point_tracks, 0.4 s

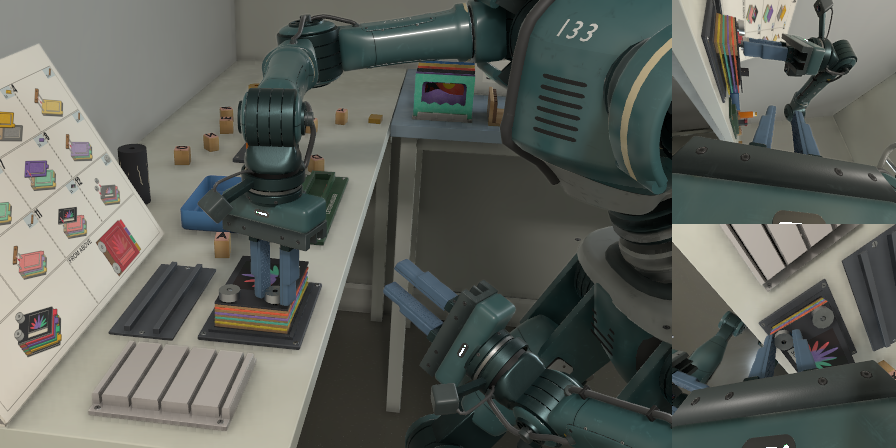R -71 77 921, -2 91 42, -87 -22 43, 24. L 74 65 885, -69 -58 43, 34 -78 -52, 24. Base. Camera 517, 2 -91 -42
0: (272.8, 193.7, 0.871)
1: (290.4, 293.2, 0.911)
2: (258.5, 283.6, 0.930)
10: (483.2, 350.1, 0.834)
11: (408.6, 265.8, 0.874)
12: (393.5, 294.9, 0.896)
base: (0.000, 0.000, 0.000)

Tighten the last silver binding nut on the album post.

0: (272.4, 194.7, 0.870)
1: (276.0, 298.2, 0.902)
2: (271.1, 280.4, 0.940)
10: (483.1, 350.1, 0.834)
11: (408.6, 265.8, 0.874)
12: (393.4, 294.9, 0.896)
